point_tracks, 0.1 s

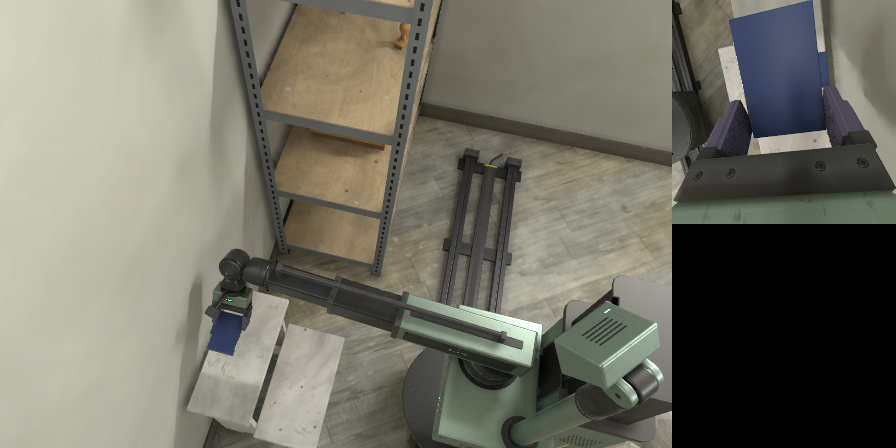R -291 265 1491, -15 87 47, -97 -23 12, 75. Base. Camera 2129, 0 -48 -88
0: (232.6, 283.3, 1.434)
1: (246.3, 322.8, 1.485)
2: (214.1, 314.4, 1.496)
base: (0.000, 0.000, 0.000)

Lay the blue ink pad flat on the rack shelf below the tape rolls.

0: (230.7, 280.1, 1.410)
1: (243.3, 319.5, 1.464)
2: (214.0, 311.9, 1.473)
